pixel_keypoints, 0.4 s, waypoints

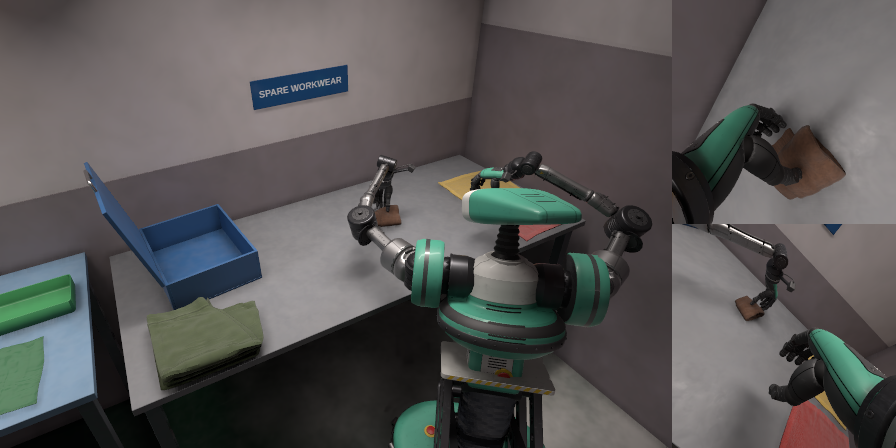R 523 -103 1578, -10 74 67, -66 -55 51, 48, tips 15 15 125, 21 79 126, 4 78 126, -13 79 121, -27 81 109. L 208 -73 1837, 3 97 26, 8 26 -96, 71, tips 15 -4 124, 21 -90 125, 4 -90 125, -12 -90 122, -27 -91 109. Base. Camera 1003, -4 -84 -55

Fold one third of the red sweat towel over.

R655415500651462502637450498t500500500m500500500r500500500l500500500 L548421465550468484545454480t500500500i500500500m500500500l500500501 B500500500
